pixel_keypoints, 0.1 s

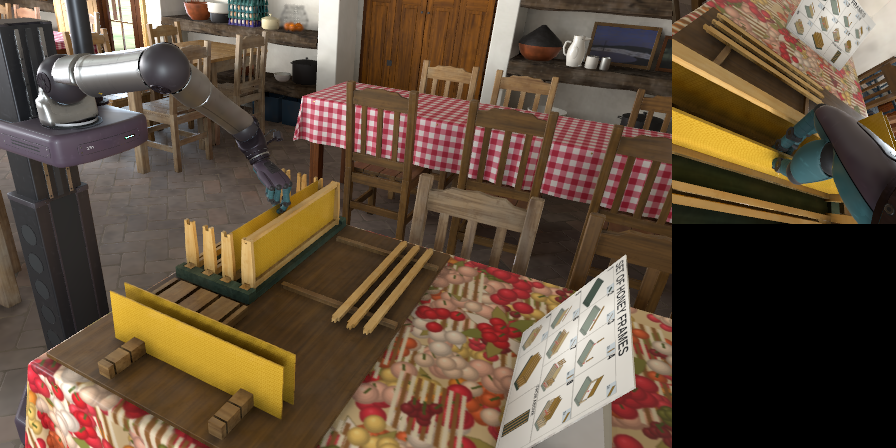R -158 -45 1438, -5 89 44, 78 31 -54, 1, tips 14 37 125, 24 51 126, 6 54 125, -10 43 56, -22 42 51. Base. Camera 1526, 5 -89 -45

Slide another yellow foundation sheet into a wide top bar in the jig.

R443408496438467499447472493t501492499i500513500m500510500r500499502l500499501 B500500500
